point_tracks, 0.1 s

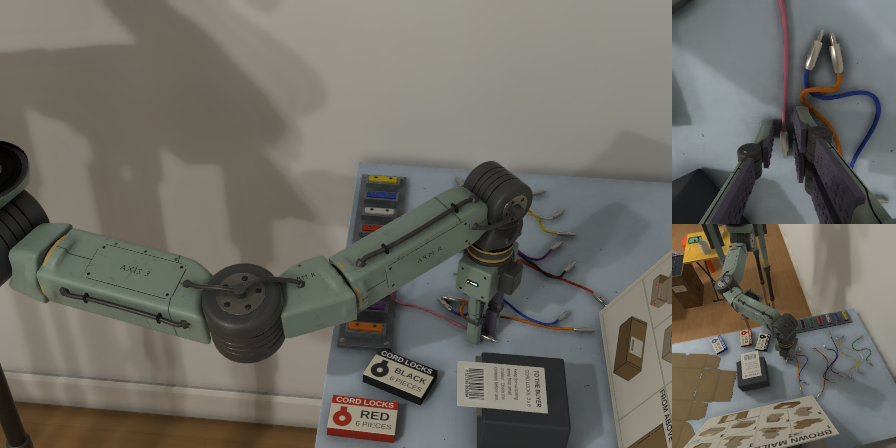R 210 151 1378, 0 77 64, 57 -52 63, 18. Base. Camera 1015, 0 -77 -64
0: (486.1, 265.2, 1.301)
1: (471.5, 333.3, 1.366)
2: (483.7, 318.0, 1.390)
base: (0.000, 0.000, 0.000)

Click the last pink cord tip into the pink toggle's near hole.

0: (485.8, 266.3, 1.304)
1: (472.7, 332.4, 1.371)
2: (482.0, 320.8, 1.389)
